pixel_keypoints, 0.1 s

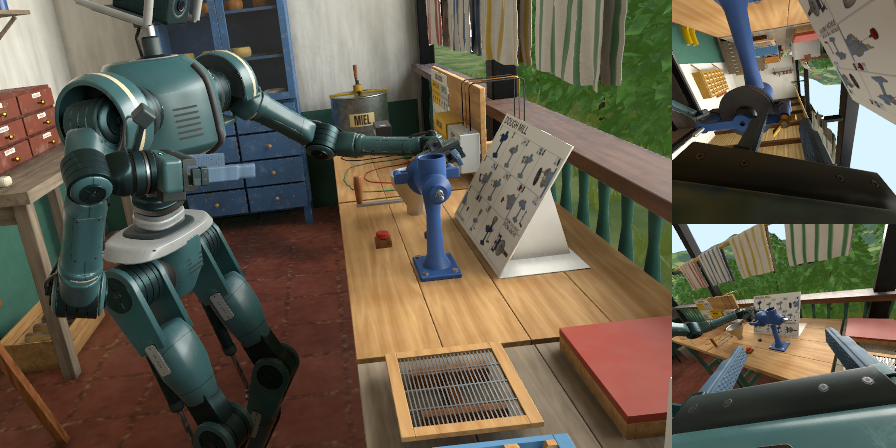R -162 -91 935, 85 -13 51, 53 22 -82, 110. L 257 -133 1397, 3 33 -94, 89 -44 -13, 45. Base. Camera 560, -11 -94 -33

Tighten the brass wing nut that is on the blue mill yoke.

R317421500 L600395500624413504596412496 B500500500
